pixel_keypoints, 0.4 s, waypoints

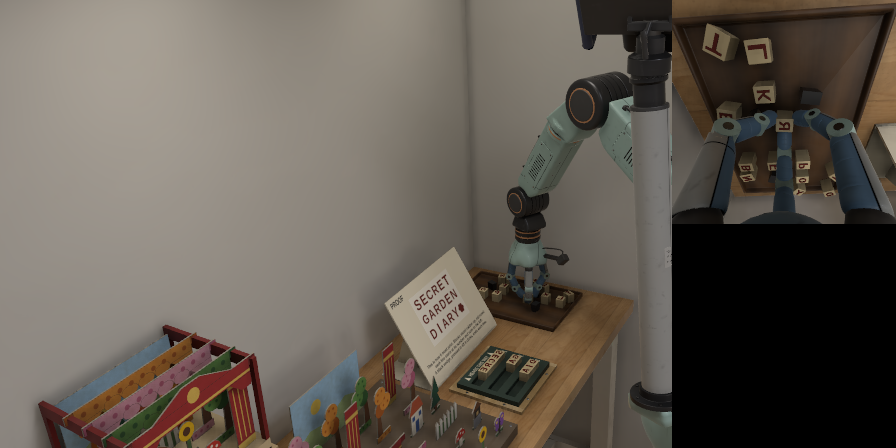R 474 173 1821, 10 92 38, -94 22 -28, 17, tips 0 -17 147, 16 10 147, -12 7 146. Base. Camera 943, -10 -92 -39

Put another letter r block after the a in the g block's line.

R689536499693600498686603501t500504499i495495498m502498499
